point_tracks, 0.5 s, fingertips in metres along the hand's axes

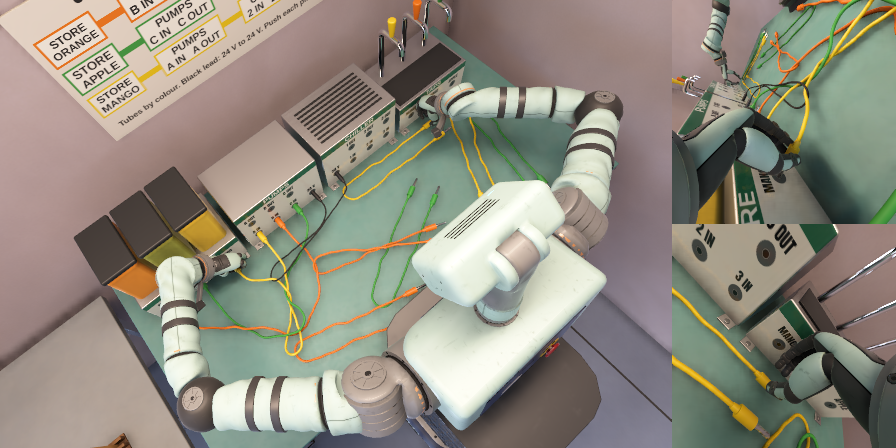R 256 -293 1245, 17 31 94, -61 -71 34, 18, tips 13 23 104, 18 55 105, 3 53 105. L -253 110 1132, 0 21 98, -87 48 -11, 9, tips 14 -27 105, 17 -50 106, 4 -48 106. Base. Camera 1104, -10 -39 -92
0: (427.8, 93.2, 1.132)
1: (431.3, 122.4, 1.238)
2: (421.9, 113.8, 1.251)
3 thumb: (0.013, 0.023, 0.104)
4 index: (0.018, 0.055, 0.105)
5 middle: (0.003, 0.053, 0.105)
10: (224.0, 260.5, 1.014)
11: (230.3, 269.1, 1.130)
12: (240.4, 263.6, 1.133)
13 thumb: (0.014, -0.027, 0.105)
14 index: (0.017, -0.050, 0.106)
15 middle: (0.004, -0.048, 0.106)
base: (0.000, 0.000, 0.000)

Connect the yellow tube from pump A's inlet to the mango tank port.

0: (426.7, 91.7, 1.135)
1: (431.6, 122.2, 1.239)
2: (420.4, 112.1, 1.255)
5 middle: (0.003, 0.067, 0.106)
10: (222.8, 258.0, 1.018)
11: (230.7, 266.1, 1.134)
12: (237.7, 262.2, 1.136)
13 thumb: (0.007, -0.047, 0.097)
14 index: (0.017, -0.035, 0.100)
15 middle: (0.004, -0.041, 0.103)
